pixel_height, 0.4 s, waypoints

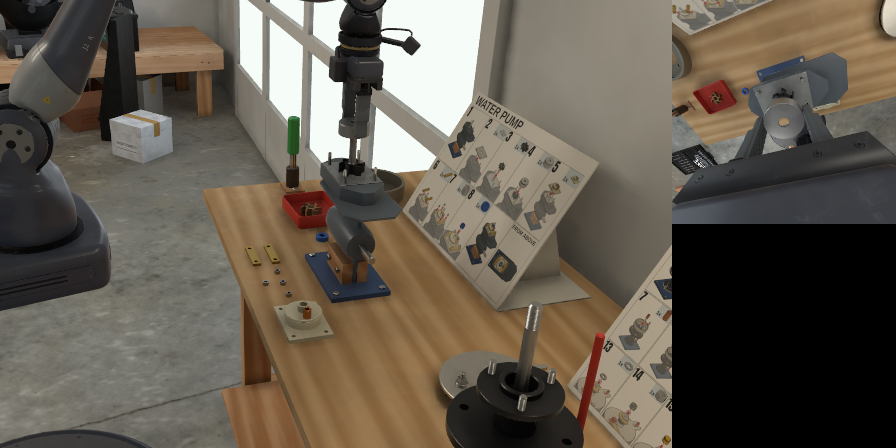R 48 407 1235, -1 100 0, 31 0 -95, 52. Base. Camera 700, 2 43 90, 100 -4 0

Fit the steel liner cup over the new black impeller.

R353133276500499500490 B500500500
